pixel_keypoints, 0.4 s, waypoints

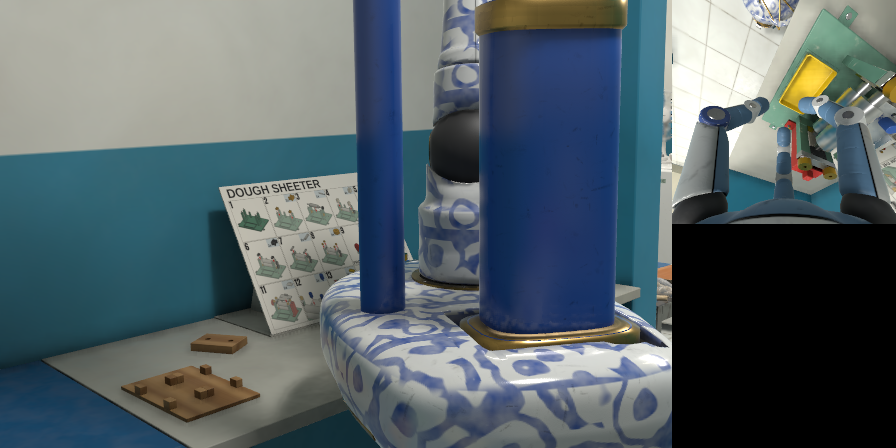R 235 41 1327, 11 98 15, -65 -4 76, 40, tips 0 -28 147, 24 14 147, -24 14 147. Base. Camera 407, -3 -99 -15

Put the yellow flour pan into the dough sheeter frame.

R627422499647525497619521500t500500500i500500500m501500500 B500501500
